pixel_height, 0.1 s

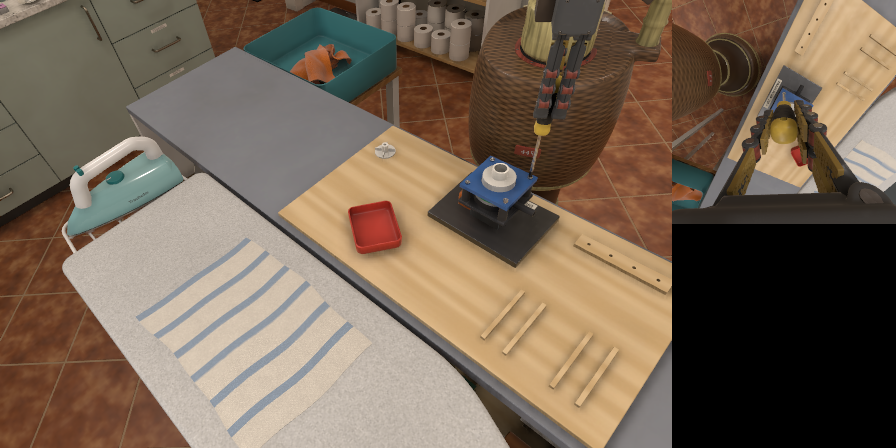R 279 461 629, 1 100 0, -24 0 -97, 31. Camera 747, -9 75 66, 99 12 0

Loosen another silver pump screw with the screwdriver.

R550097285500436500491
